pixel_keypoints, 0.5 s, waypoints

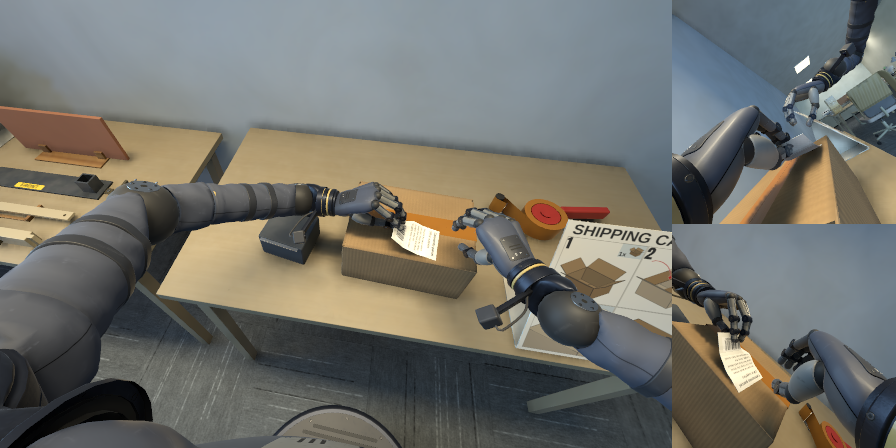R 244 25 595, -17 -1 98, -20 -98 -4, 24, tips 15 27 124, 21 66 125, 4 67 125, -12 67 121, -27 69 109. L 129 2 648, 84 46 28, -49 43 76, 0, tips 15 -43 123, 22 -51 126, 5 -54 125, -12 -45 119, -27 -49 109. Base. Head 12 53. Camera 694, 0 -61 -79

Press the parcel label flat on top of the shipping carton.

R632507595600522577596487577t499500500i501500500m500500500r500500500l500500500 L509467524553509522559503523t506470484i496523487m500510494r500500500l499499500 B500500500
